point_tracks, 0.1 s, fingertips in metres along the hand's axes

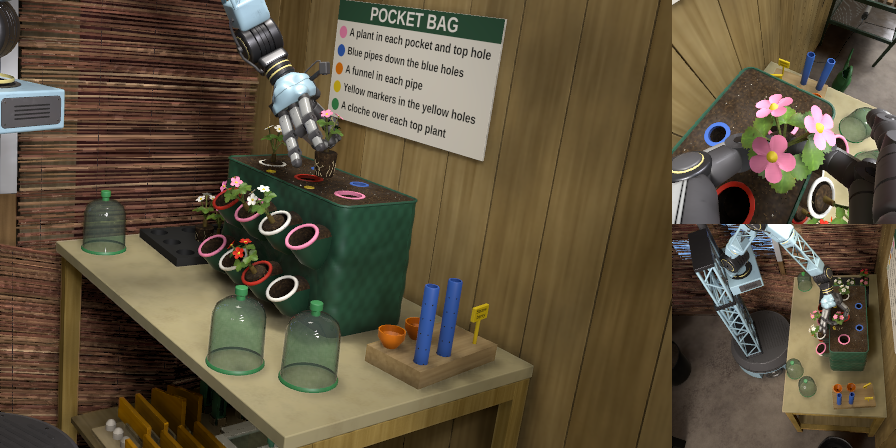R -15 -164 1711, 54 83 -9, -44 19 -88, 7, tips 0 -18 157, 30 96 176, 0 13 160, -30 103 173. Camera 682, 11 -96 -27
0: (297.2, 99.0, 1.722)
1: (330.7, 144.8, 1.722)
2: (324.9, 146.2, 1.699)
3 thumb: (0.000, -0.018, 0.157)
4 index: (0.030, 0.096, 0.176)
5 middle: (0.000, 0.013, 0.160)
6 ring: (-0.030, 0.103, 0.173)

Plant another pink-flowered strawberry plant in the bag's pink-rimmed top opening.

0: (317.3, 104.2, 1.707)
1: (350.3, 150.5, 1.702)
2: (346.0, 151.5, 1.685)
3 thumb: (0.000, -0.014, 0.156)
5 middle: (0.000, 0.007, 0.157)
6 ring: (-0.030, 0.109, 0.169)
